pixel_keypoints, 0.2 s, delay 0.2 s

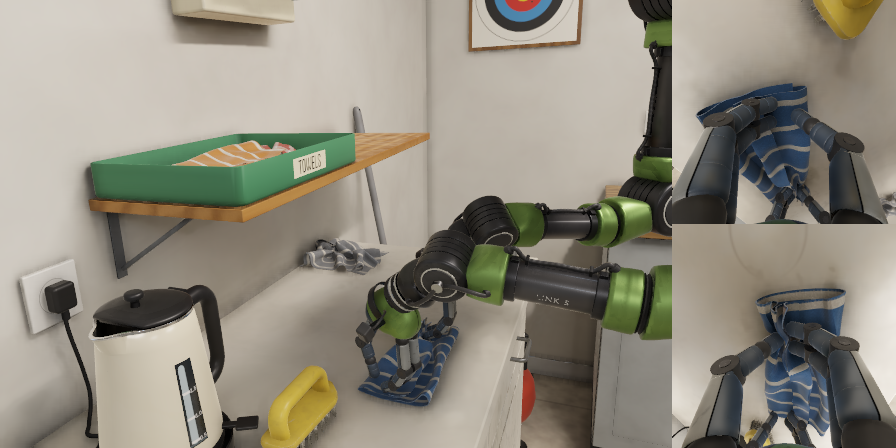R 162 192 1004, -13 93 34, 91 25 -33, 3, tips 0 -9 144, 12 11 146, -12 11 145. L 74 237 856, -10 92 39, -73 -33 60, 15, tips 0 17 146, 12 -15 147, -12 -15 146. Base. Camera 482, -5 -96 -26

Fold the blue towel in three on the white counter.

R600560497581646497596652495t500500500i500501500m500500500 L556618496538709495558727491t500500500i500500500m500500500 B500500500
